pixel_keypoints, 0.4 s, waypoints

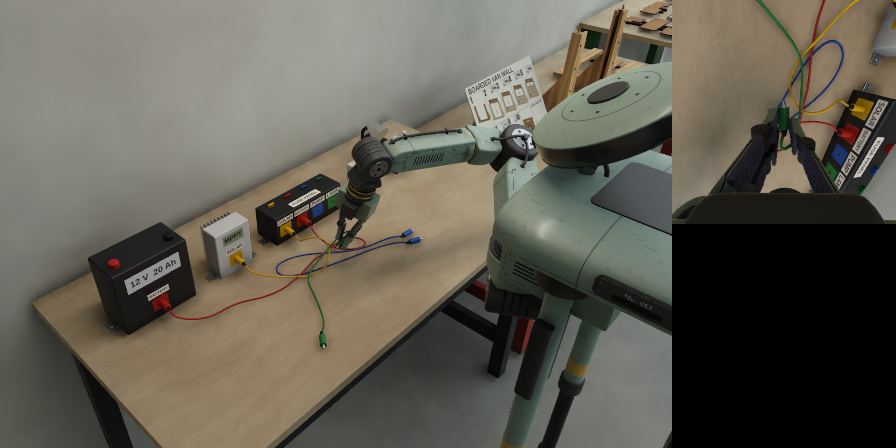R 21 28 1416, -22 68 70, -84 -50 22, 13. Base. Camera 1767, -1 -81 -59

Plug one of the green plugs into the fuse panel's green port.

R520442542513496541511487544 B500500500
